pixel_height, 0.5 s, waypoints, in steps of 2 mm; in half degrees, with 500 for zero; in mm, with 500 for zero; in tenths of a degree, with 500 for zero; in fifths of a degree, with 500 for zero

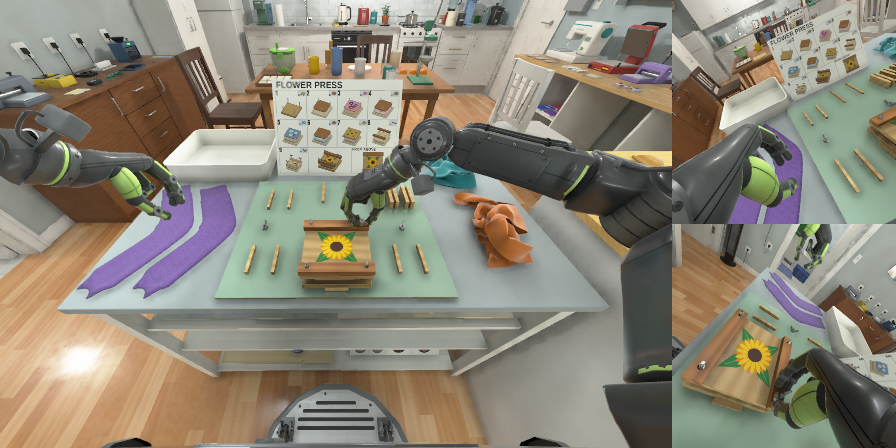R 60 367 370, 1 100 0, -98 1 18, 17, tips 14 31 125, 23 62 125, 6 64 126, -10 40 66, -21 39 59. L -310 277 314, 27 96 0, 1 0 -100, 24, tips 15 -28 124, 24 -67 125, 6 -67 125, -10 -40 67, -22 -39 60. Base. Head 0 46. Camera 1258, 0 72 70, 100 0 0

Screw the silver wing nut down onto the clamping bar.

R359218446501592501498t501502500i500500500m500497499r500500500l500500499 L169205491500500500499t500501500i500500500m500500500r500500500l500500500 B500500500 E500500
